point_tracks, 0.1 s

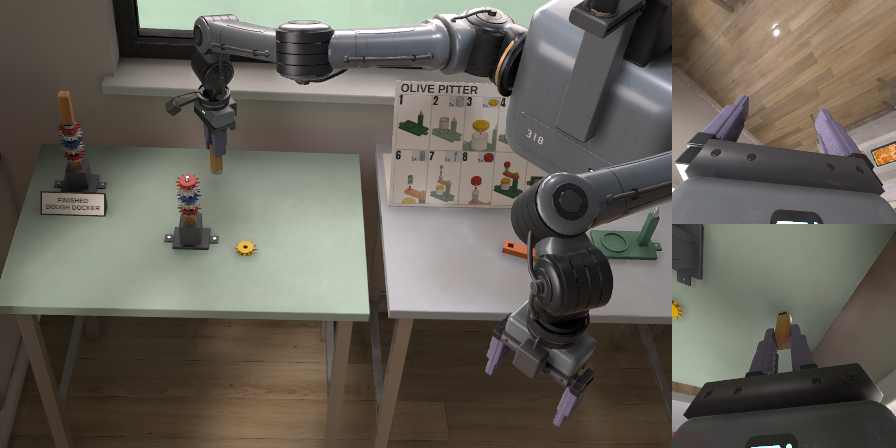R -261 -168 1938, -6 69 72, -56 -62 55, 21. L 243 206 1121, -7 69 72, 72 53 -44, 94. Base. Camera 1390, 7 -69 -72
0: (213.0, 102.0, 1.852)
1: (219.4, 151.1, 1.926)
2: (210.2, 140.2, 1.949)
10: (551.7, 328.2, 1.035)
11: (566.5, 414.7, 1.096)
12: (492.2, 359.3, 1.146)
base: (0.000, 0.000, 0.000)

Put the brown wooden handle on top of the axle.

0: (210.4, 87.7, 1.810)
1: (216.2, 137.8, 1.886)
2: (208.7, 128.3, 1.906)
10: (551.7, 328.2, 1.035)
11: (566.4, 414.7, 1.096)
12: (492.2, 359.3, 1.146)
